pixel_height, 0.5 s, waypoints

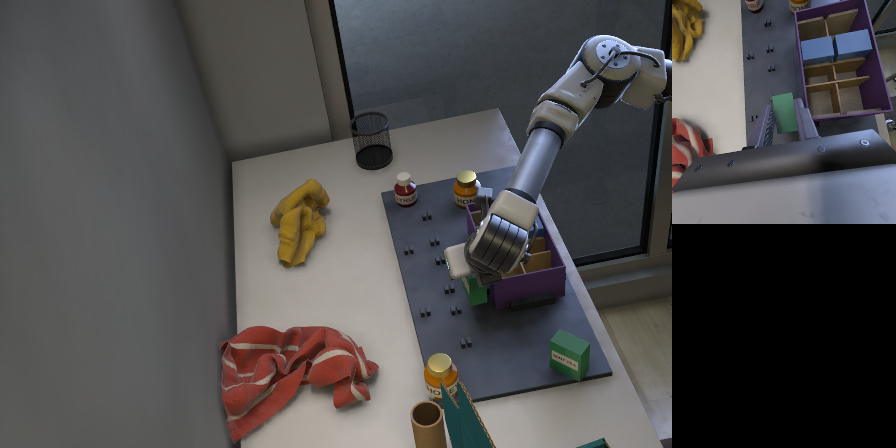R 66 970 973, -12 76 63, 98 0 20, 28. Base. Camera 1094, -11 65 75, 99 16 0

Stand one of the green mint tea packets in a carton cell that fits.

R479227175501445500499 B500500500
